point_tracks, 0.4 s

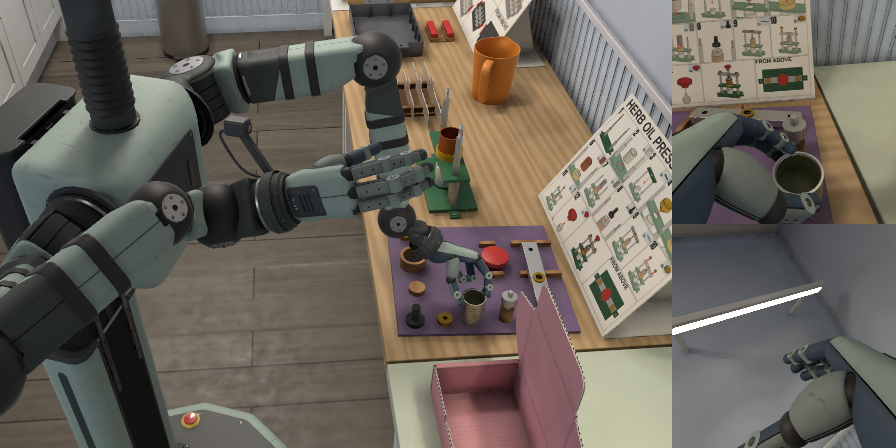R 60 -71 735, 87 -40 29, 40 21 -89, 81, tips 13 -10 103, 18 89 104, 3 90 105, -11 90 102. L 253 132 1317, 29 96 -1, -91 27 -31, 38, tips 13 -12 105, 20 -63 105, 5 -62 105, -8 -34 53. Base. Camera 1032, -1 -76 -65
0: (290.0, 200.2, 0.700)
1: (372.0, 148.2, 0.780)
2: (418.3, 160.6, 0.690)
3: (0.013, -0.010, 0.103)
4: (0.018, 0.089, 0.104)
5: (0.003, 0.090, 0.105)
6: (-0.011, 0.090, 0.102)
10: (453.9, 232.2, 1.318)
11: (459.4, 299.5, 1.308)
12: (486.3, 289.9, 1.326)
13: (0.013, -0.012, 0.105)
14: (0.020, -0.063, 0.105)
15: (0.005, -0.062, 0.105)
16: (-0.008, -0.034, 0.053)
base: (0.000, 0.000, 0.000)

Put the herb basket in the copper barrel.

0: (290.1, 200.3, 0.700)
1: (372.1, 148.2, 0.780)
2: (418.4, 160.6, 0.690)
10: (454.2, 231.4, 1.317)
11: (463.2, 297.5, 1.310)
12: (483.1, 290.4, 1.323)
13: (0.014, -0.036, 0.100)
14: (0.019, -0.051, 0.103)
15: (0.004, -0.050, 0.102)
16: (-0.008, -0.034, 0.049)
